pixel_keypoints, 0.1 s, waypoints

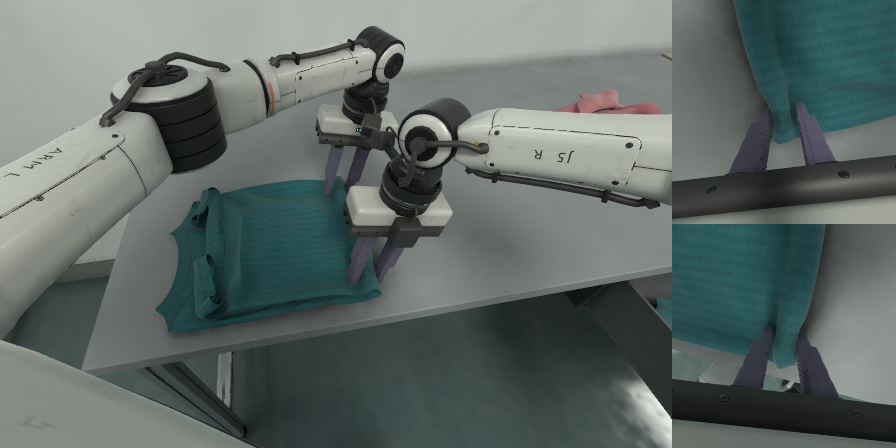R 48 80 526, -22 67 71, 96 1 29, 31. L 4 -68 656, -22 67 71, -96 -1 -28, 31. Base. Head 20 49. Camera 621, 0 -66 -75

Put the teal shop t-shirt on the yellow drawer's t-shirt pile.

R552498501514575501540573499 L515371503489447502510449500 B500500500 E497505
